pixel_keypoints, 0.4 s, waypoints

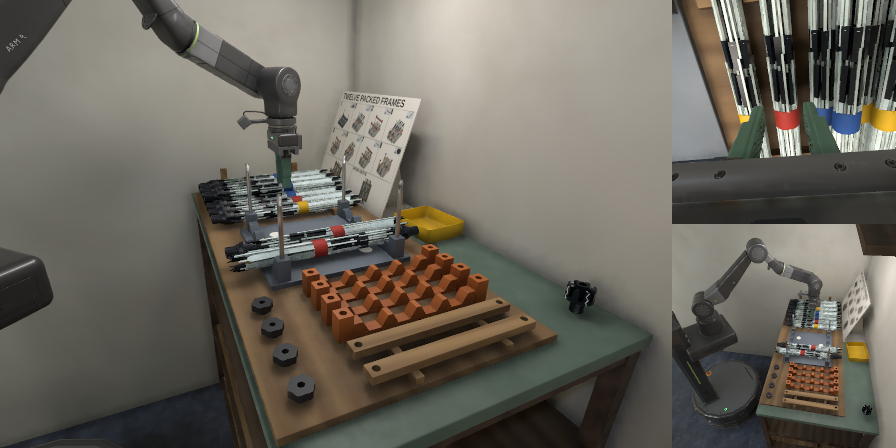R -129 -108 936, -1 93 37, -39 -34 85, 37. Base. Camera 343, 1 -93 -37

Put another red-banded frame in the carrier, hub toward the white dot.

R446395522452470522445460521 B500500500
